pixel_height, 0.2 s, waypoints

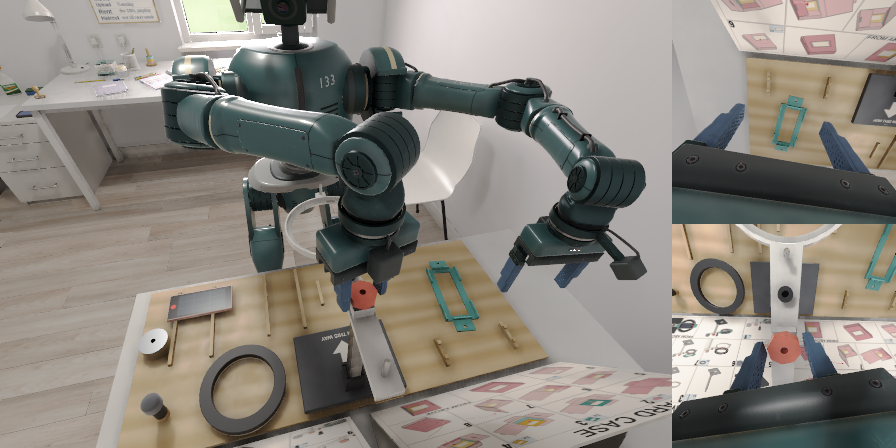R 40 353 255, 0 100 0, 88 0 47, 47. L 347 436 339, 0 100 1, -100 0 -9, 96. Base. Camera 659, 1 67 74, 100 -1 0

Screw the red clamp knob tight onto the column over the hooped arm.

R361292305500500500460 B500500500
